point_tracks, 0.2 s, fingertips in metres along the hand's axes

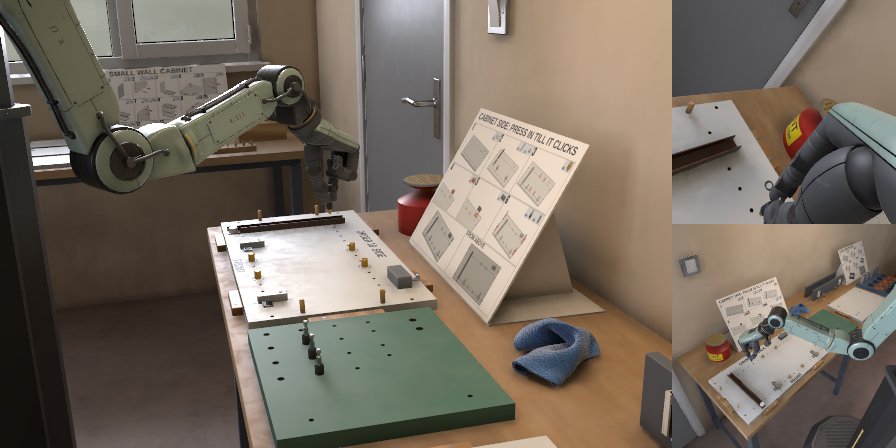R -10 -60 1502, 5 95 30, 74 -24 63, 0, tips 20 42 149, 22 62 150, 8 54 76, -13 52 68. Base. Camera 457, -4 -96 -28
0: (326.6, 133.1, 1.466)
1: (326.2, 193.9, 1.496)
2: (333.7, 191.7, 1.508)
3 thumb: (0.020, 0.042, 0.149)
4 index: (0.022, 0.062, 0.150)
5 middle: (0.008, 0.054, 0.076)
6 ring: (-0.013, 0.052, 0.068)
base: (0.000, 0.000, 0.000)

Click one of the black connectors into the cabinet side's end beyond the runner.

0: (330.2, 128.7, 1.515)
1: (329.7, 187.6, 1.545)
2: (337.1, 185.6, 1.557)
3 thumb: (0.022, 0.055, 0.145)
4 index: (0.023, 0.056, 0.147)
